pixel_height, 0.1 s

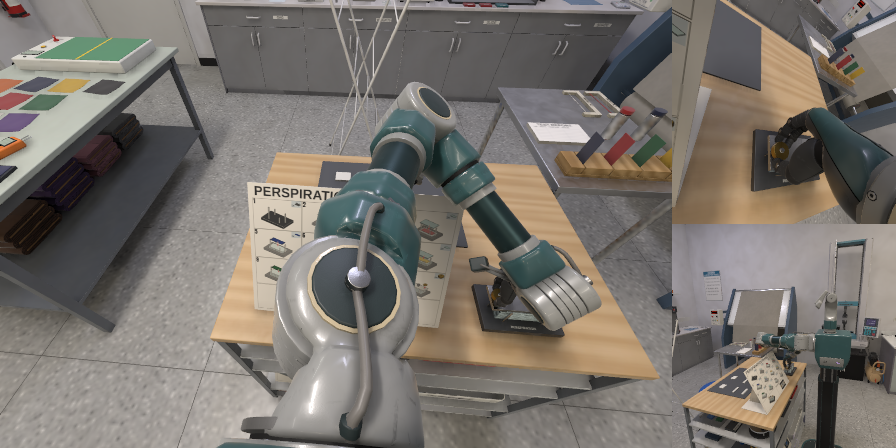R 352 563 272, 1 100 0, 53 -1 85, 20, tips 14 27 123, 25 62 125, 6 62 124, -10 43 56, -22 42 51. Base. Head -86 50. Camera 639, 0 77 64, 100 0 0

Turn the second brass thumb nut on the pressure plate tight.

R499292076500512500485t506531488i496484494m500487494r500500500l501499501 B500500500 E501500
